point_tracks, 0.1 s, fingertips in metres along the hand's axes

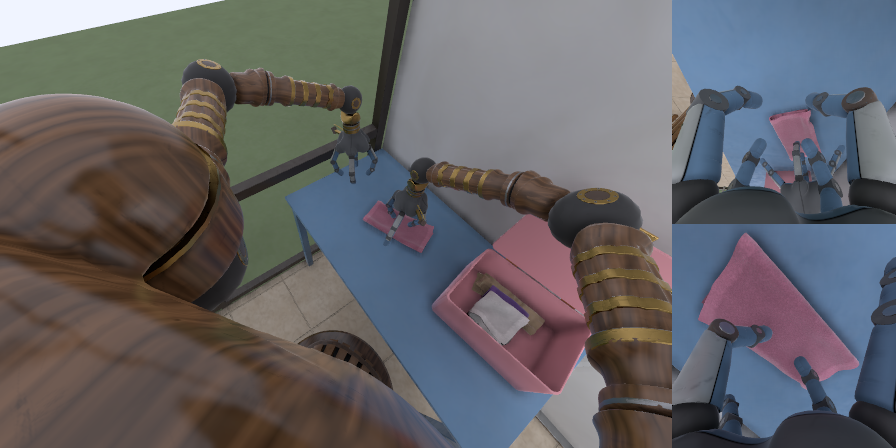R 275 -19 996, 0 53 85, -82 -49 30, 53, tips 0 -37 178, 146 0 158, 0 36 179, -140 0 163. L 76 -216 987, 11 66 75, 13 -75 64, 90, tips 0 55 179, 55 0 179, 0 -55 179, -54 0 179. Base. Head 35 58. Camera 1686, 0 -53 -85
0: (408.8, 200.8, 0.894)
1: (409.3, 222.6, 0.985)
2: (393.3, 214.1, 1.007)
3 thumb: (0.000, -0.037, 0.178)
4 index: (0.146, 0.000, 0.158)
5 middle: (0.000, 0.036, 0.179)
6 ring: (-0.140, 0.000, 0.163)
10: (351.7, 144.2, 0.897)
11: (354.6, 162.7, 1.022)
12: (352.5, 179.0, 0.951)
13 thumb: (0.000, 0.055, 0.179)
14 index: (0.055, 0.000, 0.179)
15 middle: (0.000, -0.055, 0.179)
16 ring: (-0.054, 0.000, 0.179)
base: (0.000, 0.000, 0.000)
head: (0.612, 1.012)

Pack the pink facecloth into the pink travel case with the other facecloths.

0: (408.4, 201.7, 0.900)
1: (408.9, 223.3, 0.991)
2: (393.0, 214.8, 1.013)
5 middle: (0.000, 0.037, 0.179)
6 ring: (-0.146, 0.000, 0.157)
10: (351.7, 144.2, 0.897)
11: (354.5, 162.6, 1.022)
12: (352.5, 179.0, 0.951)
13 thumb: (0.000, 0.054, 0.179)
head: (0.611, 1.012)
